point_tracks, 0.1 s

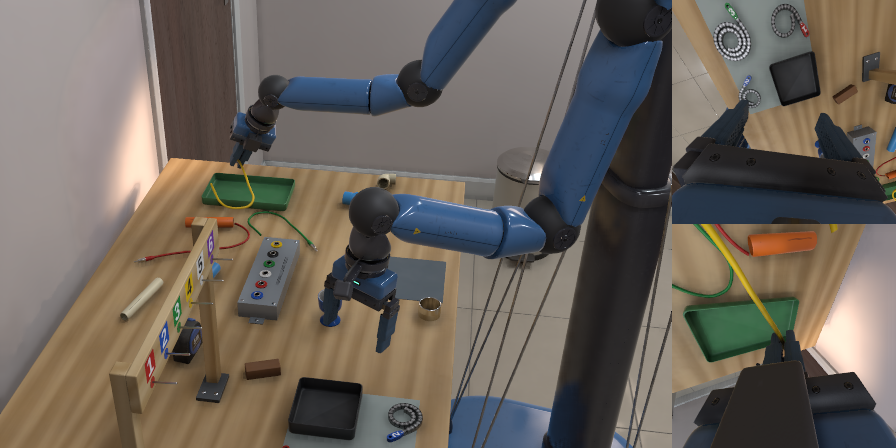R -232 -150 2050, -44 61 65, -89 -27 -36, 8. L 34 171 1422, -10 85 52, -81 -38 45, 94. Base. Camera 1109, 1 -84 -54
0: (256.1, 123.8, 1.971)
1: (241.9, 160.7, 2.055)
2: (230.8, 157.3, 2.044)
10: (364.5, 267.6, 1.359)
11: (327.6, 313.0, 1.448)
12: (384.8, 343.3, 1.396)
base: (0.000, 0.000, 0.000)

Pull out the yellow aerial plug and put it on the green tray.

0: (252.4, 123.2, 1.987)
1: (238.3, 159.2, 2.071)
2: (230.2, 157.7, 2.062)
10: (364.5, 267.6, 1.359)
11: (327.6, 313.1, 1.448)
12: (384.8, 343.4, 1.396)
